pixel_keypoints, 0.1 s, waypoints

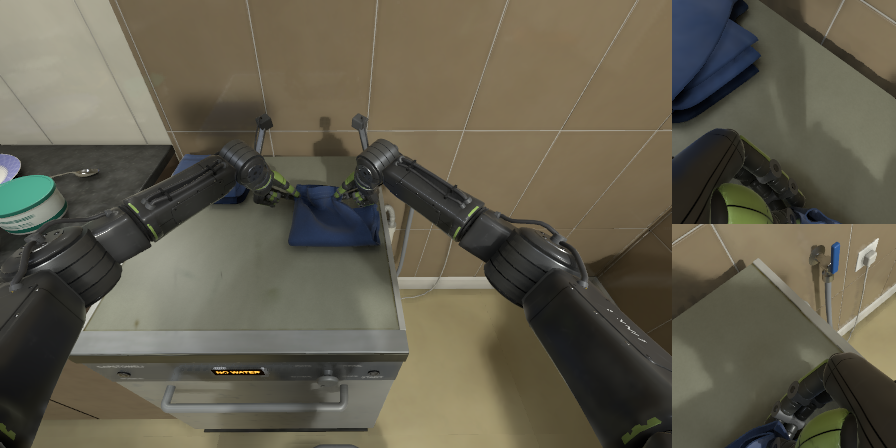R 13 -77 759, -68 30 67, 68 -6 73, 0, tips 13 37 125, 23 52 125, 6 51 126, -10 43 56, -22 42 51. L -107 -78 758, 69 29 67, 68 7 -73, 0, tips 13 -40 125, 24 -52 126, 5 -51 126, -10 -43 56, -22 -42 51. Base. Head 0 46. Camera 529, 0 -69 -72

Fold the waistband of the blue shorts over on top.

R542425502502454503508454503t503501498i501508500m500508499r500499503l501499503 L415425501459453498453453505t502501498i500490501m502492499r500502506l501501503 B500500500 E500501
